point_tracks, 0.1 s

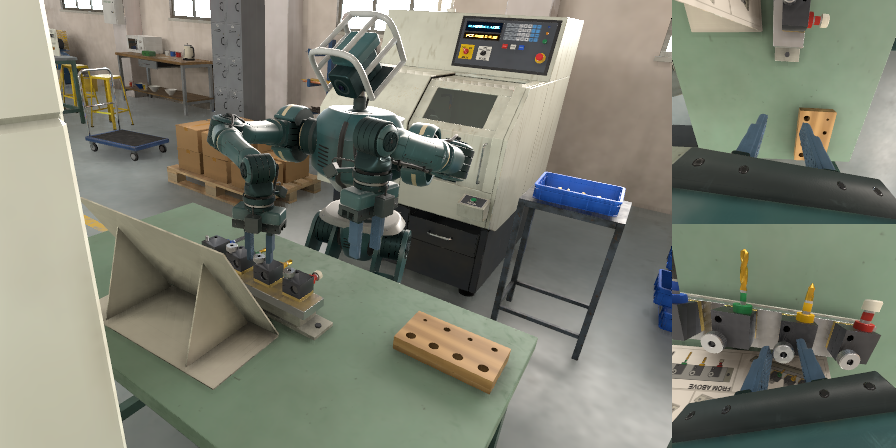R -175 73 1043, -6 91 41, 97 15 -19, 35. L 55 43 853, -6 91 41, 71 -25 66, 46. Base. Camera 631, 6 -91 -41
0: (258.3, 206.5, 0.993)
1: (247.8, 252.9, 1.048)
2: (270.4, 256.7, 1.037)
10: (369.9, 185.6, 0.804)
11: (375.7, 241.0, 0.875)
12: (352.3, 251.0, 0.831)
base: (0.000, 0.000, 0.000)

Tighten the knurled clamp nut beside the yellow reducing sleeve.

0: (258.7, 206.6, 0.993)
1: (254.9, 254.9, 1.041)
2: (263.9, 254.8, 1.044)
10: (369.9, 185.7, 0.804)
11: (375.7, 241.0, 0.875)
12: (352.3, 251.0, 0.831)
